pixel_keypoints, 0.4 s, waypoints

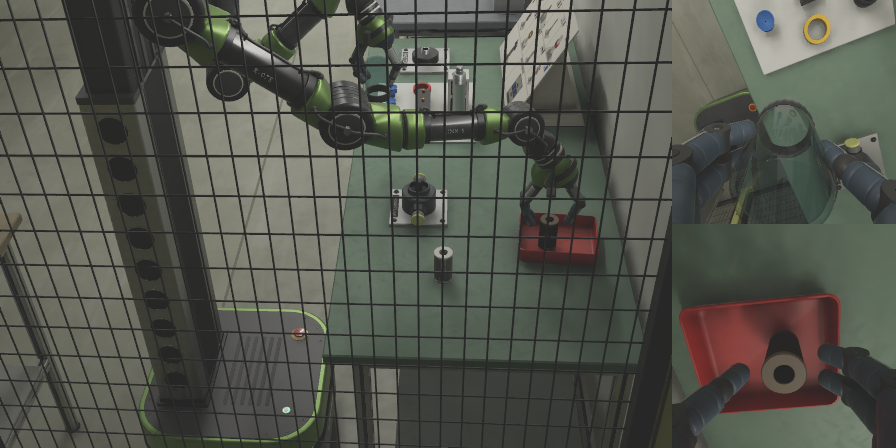R 439 -13 1811, 7 78 62, -98 -6 18, 55, tips 0 -37 146, 12 35 147, -12 35 147. L 94 -337 2037, 6 79 62, 85 28 -44, 47, tips 0 34 144, 12 -31 146, -12 -30 146. Base. Camera 1222, -6 -78 -62

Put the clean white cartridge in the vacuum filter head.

R653424469670504466631491475t500500500i500500500m500500500 L538210500549285502530278498t500466488i500527492m500527491 B500500500
